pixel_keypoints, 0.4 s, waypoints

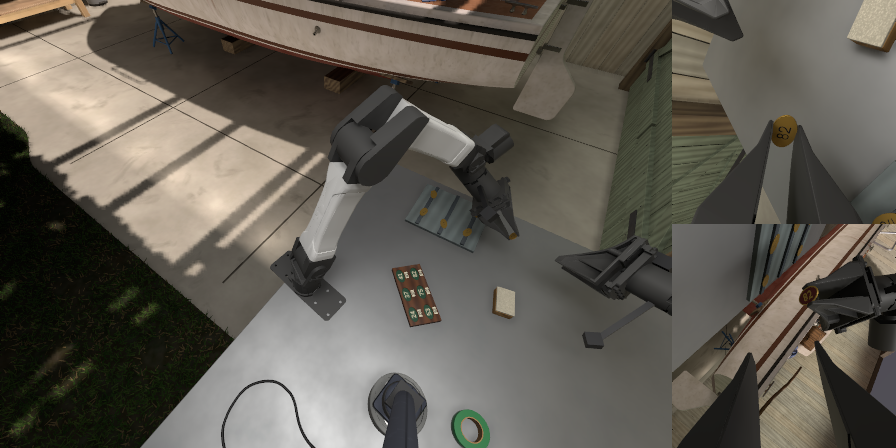R 454 82 568, -36 -48 80, -72 -40 -57, 44. L 386 20 634, 68 71 20, -63 41 66, 17. Camera 636, 0 -59 -81

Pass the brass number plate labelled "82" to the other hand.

R770641488698567453695571416 L624472458660545384675531393
